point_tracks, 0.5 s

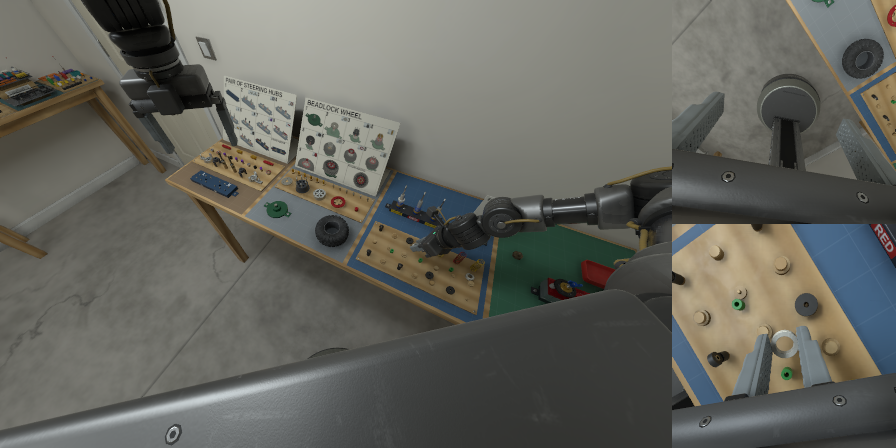R 277 73 764, -30 26 92, 73 -55 40, 25. L -264 -160 437, 0 58 81, 98 -16 11, 110. Base. Camera 723, 0 -58 -81
0: (442.3, 237.3, 0.654)
1: (412.4, 248.3, 0.755)
2: (420.2, 240.5, 0.773)
10: (160.9, 71.3, 0.339)
11: (234.2, 137.1, 0.445)
12: (164.3, 145.0, 0.430)
base: (0.000, 0.000, 0.000)

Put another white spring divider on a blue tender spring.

0: (447.9, 222.5, 0.642)
1: (420.4, 230.7, 0.754)
2: (429.4, 227.7, 0.762)
10: (161.2, 71.3, 0.340)
11: (234.3, 136.9, 0.445)
12: (164.5, 144.8, 0.430)
